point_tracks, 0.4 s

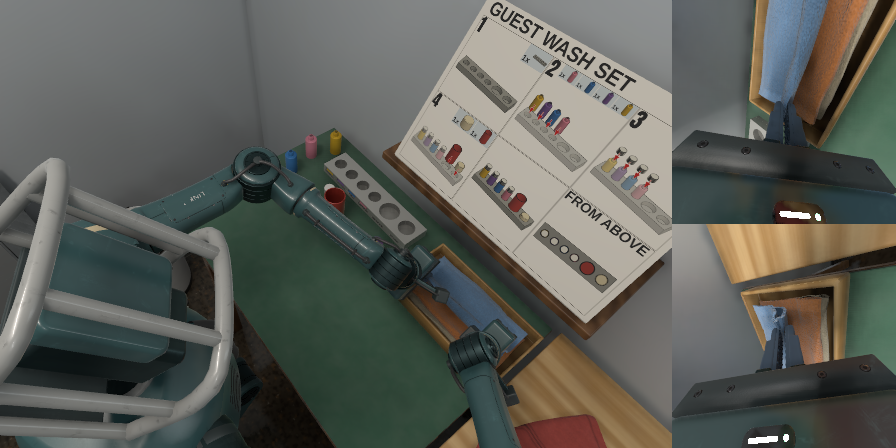R 316 244 907, 46 16 87, -64 74 21, 6. L 195 113 990, 47 15 87, -64 74 22, 4. Base. Camera 939, 4 -59 -81
0: (481.3, 349.4, 0.802)
1: (496.5, 339.6, 0.904)
2: (487.3, 348.6, 0.909)
10: (405.6, 271.1, 0.885)
11: (420.1, 278.3, 0.992)
12: (427.6, 270.4, 0.987)
base: (0.000, 0.000, 0.000)

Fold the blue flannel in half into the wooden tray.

0: (480.3, 349.6, 0.803)
1: (492.3, 343.4, 0.908)
2: (483.0, 352.3, 0.911)
10: (405.3, 271.2, 0.887)
11: (417.3, 281.0, 0.995)
12: (423.7, 274.6, 0.992)
